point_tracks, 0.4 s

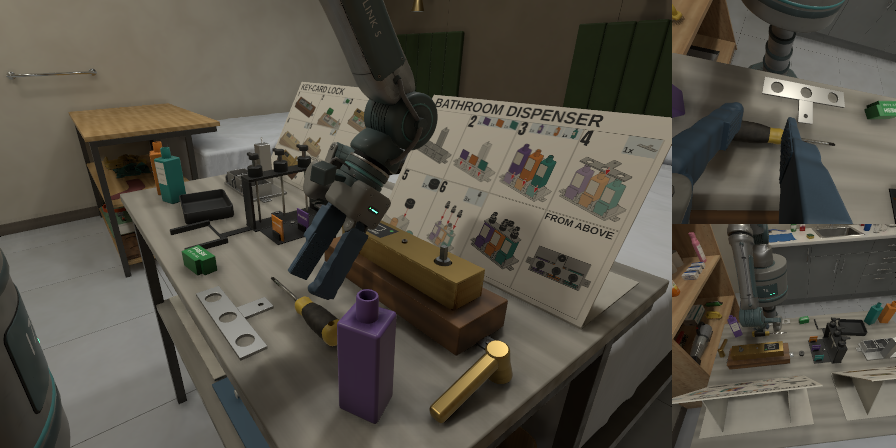R -46 65 560, -53 84 9, -45 -37 81, 50. Camera 357, -2 -91 -40
0: (347.9, 197.3, 0.549)
1: (312.1, 281.8, 0.531)
2: (292.9, 258.2, 0.588)

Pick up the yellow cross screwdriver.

0: (349.7, 205.7, 0.490)
1: (305.7, 288.5, 0.521)
2: (325.1, 262.5, 0.581)
